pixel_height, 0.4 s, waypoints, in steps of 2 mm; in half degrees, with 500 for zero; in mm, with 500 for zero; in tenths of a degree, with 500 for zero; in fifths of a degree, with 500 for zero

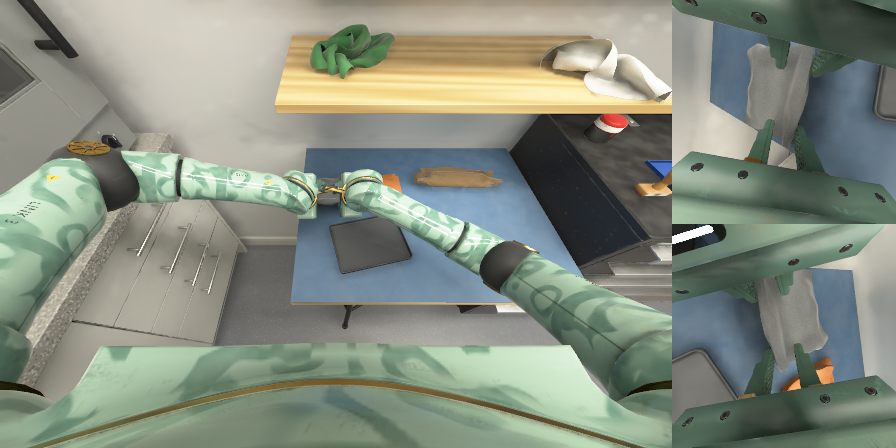R 18 525 418, -20 81 56, -1 -57 82, 28. L -68 527 417, 7 82 57, 0 58 -82, 28. Base. Head 0 58. Camera 1382, 0 85 53, 100 0 0

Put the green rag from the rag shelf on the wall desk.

R342199435502500500504 L310199434501501500504 B500500500
